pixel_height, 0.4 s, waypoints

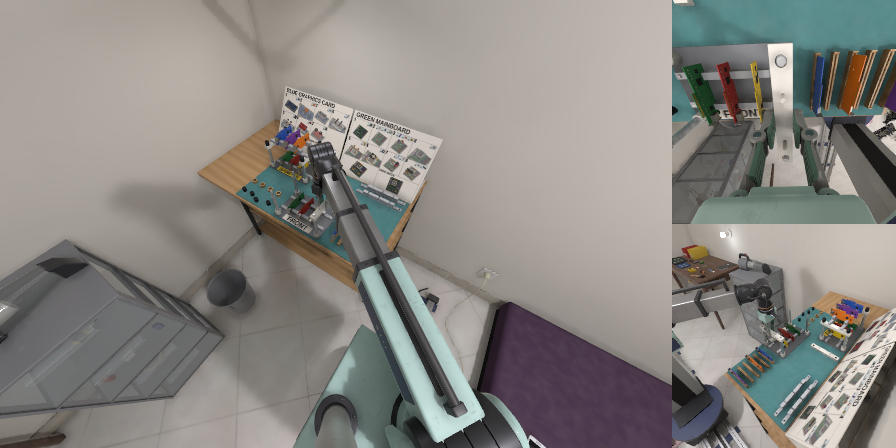R -45 670 561, 0 100 0, 83 0 -55, 21. Base. Camera 826, 0 82 57, 100 0 0

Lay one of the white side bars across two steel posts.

R324204145500500500479 B500500500
